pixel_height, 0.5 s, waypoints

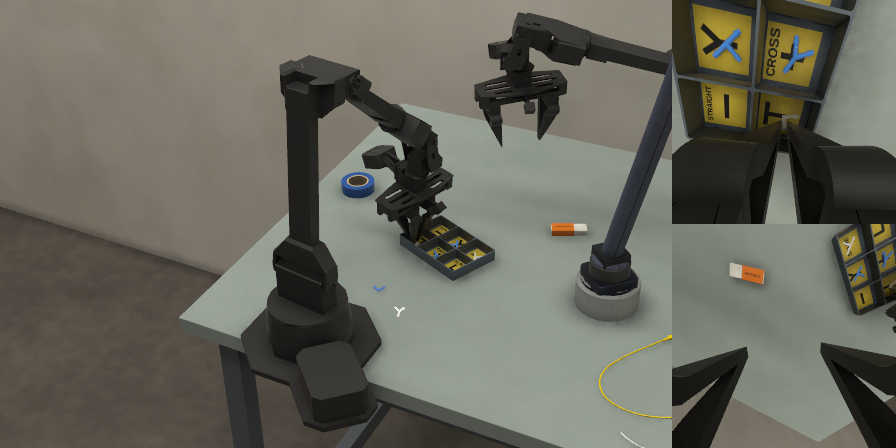R 262 962 1673, 2 100 7, -98 3 -20, 66. L 73 1105 1594, -6 100 7, -73 0 -68, 4. Camera 1120, -3 56 83, 100 5 0

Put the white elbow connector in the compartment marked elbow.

R519134159500500500500 L412234017500501500496
